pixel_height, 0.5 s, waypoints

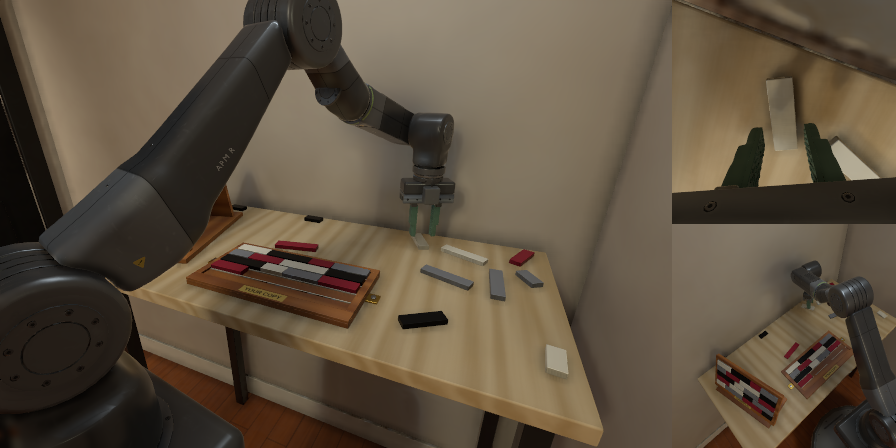R 202 304 725, 0 100 0, 100 0 2, 35. Base. Camera 342, 0 37 93, 100 0 0

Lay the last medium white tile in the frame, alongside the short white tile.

R421237019 B500500500
